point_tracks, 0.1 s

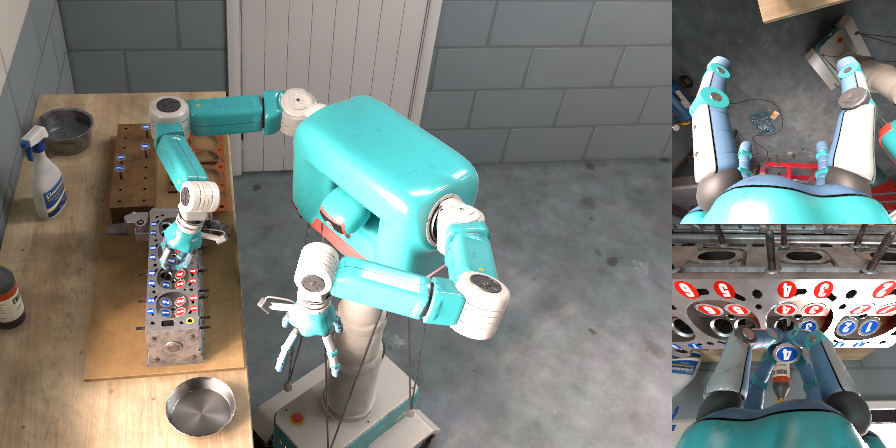R -382 94 1740, -41 72 57, -52 33 -79, 9, tips 0 -10 121, 5 0 120, 0 13 122, -7 0 121. L -48 232 1412, -7 73 68, -66 -55 51, 126, tips 0 73 123, 73 0 123, 0 -73 123, -73 0 123. Base. Camera 1441, 8 -73 -68
0: (186.5, 226.4, 1.672)
1: (175.8, 260.7, 1.751)
2: (167.1, 265.4, 1.728)
3: (0.000, -0.010, 0.121)
4: (0.005, 0.000, 0.120)
5: (0.000, 0.013, 0.122)
6: (-0.007, 0.000, 0.121)
10: (312.9, 303.9, 1.330)
11: (285.3, 321.8, 1.449)
12: (334.9, 370.4, 1.374)
13: (0.000, 0.073, 0.123)
14: (0.073, 0.000, 0.123)
15: (0.000, -0.073, 0.123)
16: (-0.073, 0.000, 0.123)
base: (0.000, 0.000, 0.000)

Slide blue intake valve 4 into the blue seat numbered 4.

0: (186.5, 226.3, 1.671)
1: (174.4, 261.4, 1.747)
2: (168.4, 264.6, 1.732)
3: (0.000, -0.003, 0.116)
4: (-0.006, 0.000, 0.113)
5: (0.000, 0.001, 0.114)
6: (0.004, 0.000, 0.114)
10: (313.0, 303.8, 1.330)
11: (285.3, 321.7, 1.449)
12: (335.0, 370.3, 1.374)
